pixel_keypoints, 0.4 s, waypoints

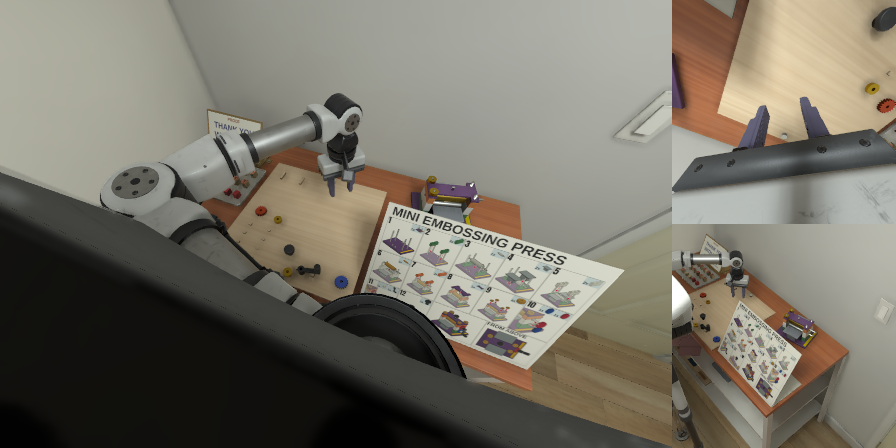R 14 -100 655, 1 56 83, -93 31 -20, 44. Base. Head 22 56. Camera 641, 0 -56 -83

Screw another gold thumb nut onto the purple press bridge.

R451411525467448531451467511 B500500500
